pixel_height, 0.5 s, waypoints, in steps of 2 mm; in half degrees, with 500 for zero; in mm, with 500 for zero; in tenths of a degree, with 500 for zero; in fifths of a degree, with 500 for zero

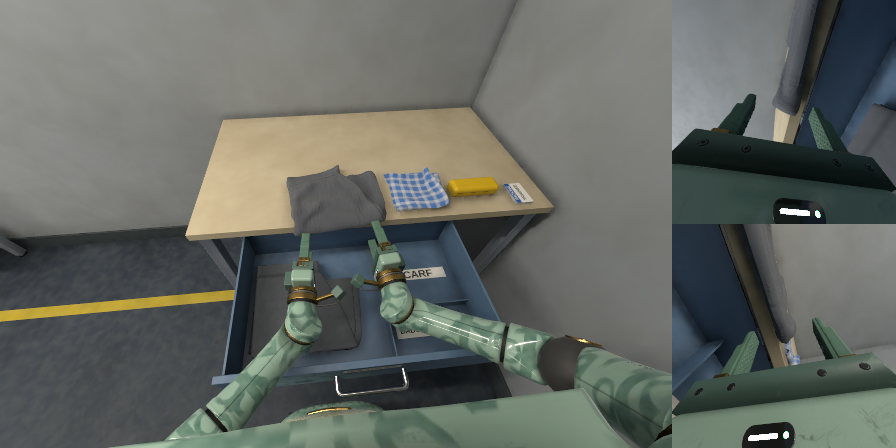R 105 565 408, -19 0 98, 0 -100 0, 76. L -75 561 364, 0 2 100, -2 100 -2, 75. Base. Head -6 52. Camera 1388, 0 79 62, 100 0 0

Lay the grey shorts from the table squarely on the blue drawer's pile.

R373234410 L308244410500500500500 B500500500
